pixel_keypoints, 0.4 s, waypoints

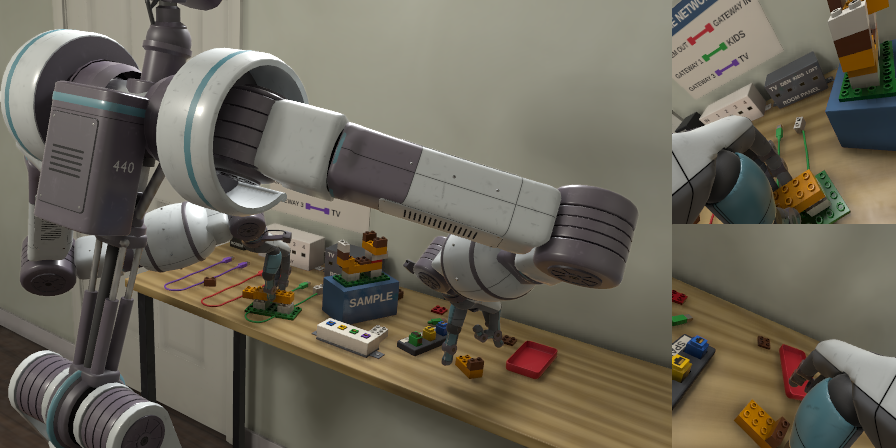R 290 262 1532, 1 95 31, 85 -17 49, 84, tips 21 -13 152, 22 129 153, 8 54 93. L -149 162 1785, -2 95 31, -31 29 -91, 27, tips 22 -35 153, 30 -82 154, 6 -82 154. Base. Camera 1547, 5 -95 -31

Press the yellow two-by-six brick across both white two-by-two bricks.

R639606500618692501653676499t500500500i500499500m500500501 L438531501436603504441596497t500488497i500509498m500504499 B500500500
